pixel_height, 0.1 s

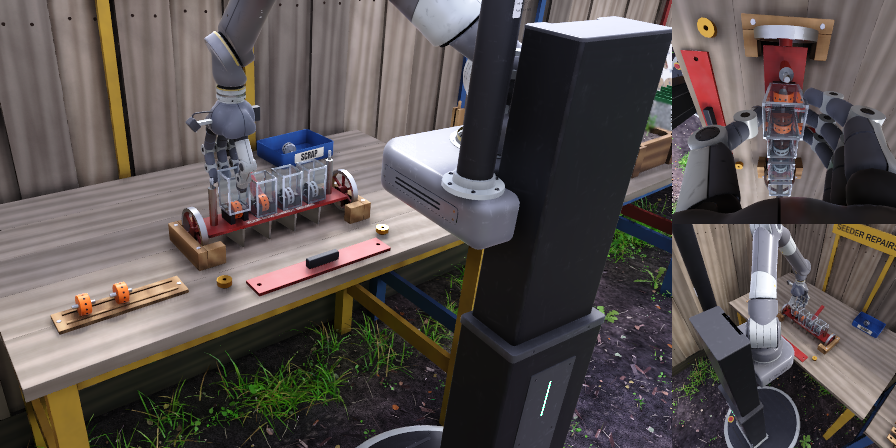R -202 555 1239, -1 100 1, -59 -2 81, 48, tips 0 -36 176, 30 34 178, 0 35 178, -30 34 178. Base. Camera 719, 2 47 88, 100 -4 0

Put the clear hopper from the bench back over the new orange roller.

R233177159500500500485t500511497i500494499m500494499r500495500 B500500500
